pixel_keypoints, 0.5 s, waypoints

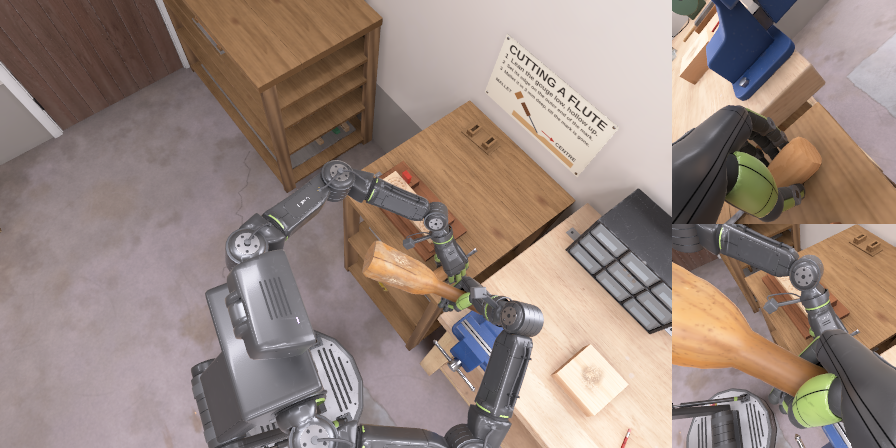R 257 190 1168, -63 43 65, 17 -74 65, 0, tips 13 51 118, 20 38 120, 5 35 117, -11 44 118, -27 47 108. L 327 146 1471, 7 40 91, -50 -78 38, 32, tips 16 -23 124, 21 -71 125, 4 -69 125, -13 -65 121, -27 -67 109. Base. Camera 2278, -2 -42 -91

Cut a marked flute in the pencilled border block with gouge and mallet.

R645596493591600470592588468t509528483i497477483m499500500r500500500l500500500 L612551500602563498610578502t502466487i499521494m501513495r500504499l500500500 B500500500
